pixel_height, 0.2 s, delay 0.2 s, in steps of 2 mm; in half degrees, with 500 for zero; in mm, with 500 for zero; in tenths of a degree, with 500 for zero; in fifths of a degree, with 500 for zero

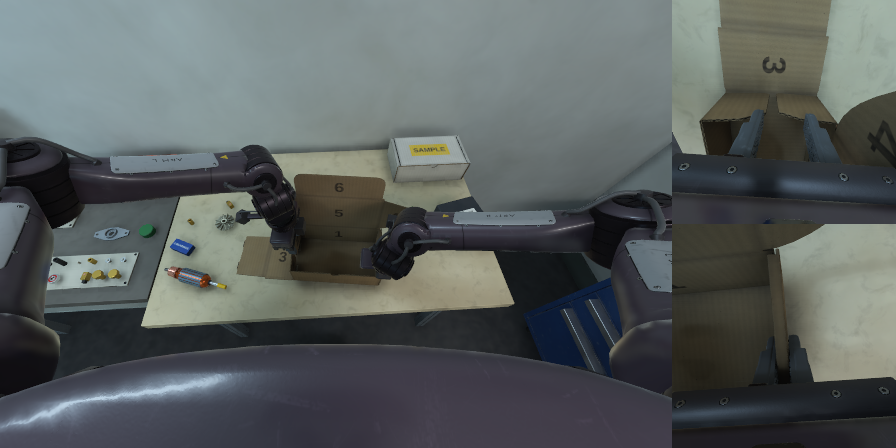R 117 681 306, 3 92 39, 100 0 -7, 10. L -113 639 342, 6 99 8, 8 -9 99, 43. Base. Head 0 58. Camera 1504, 0 85 53, 100 0 0

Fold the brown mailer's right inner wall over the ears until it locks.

R378264396500501499503 L293243429499500500501 B500500500 E499500
